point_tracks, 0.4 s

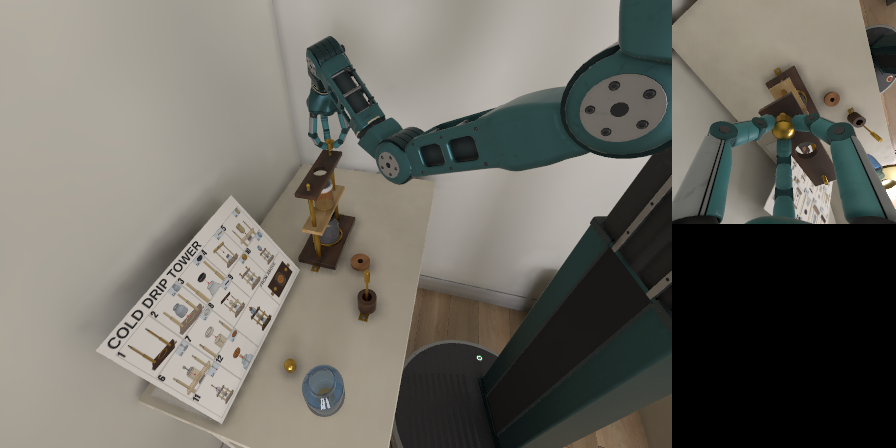R -19 -225 859, 7 71 70, 19 68 -71, 21, tips 0 -20 153, 17 10 152, -14 8 152. Base. Camera 1474, -7 -71 -70
0: (323.8, 97.3, 0.775)
1: (326.6, 137.2, 0.874)
2: (329.2, 144.6, 0.845)
3: (0.000, -0.020, 0.153)
4: (0.017, 0.010, 0.152)
5: (-0.014, 0.008, 0.152)
base: (0.000, 0.000, 0.000)

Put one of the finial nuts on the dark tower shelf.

0: (324.3, 101.3, 0.783)
1: (327.4, 141.8, 0.875)
2: (329.0, 146.5, 0.857)
3: (0.000, -0.009, 0.148)
4: (0.004, -0.001, 0.145)
5: (-0.003, 0.002, 0.145)
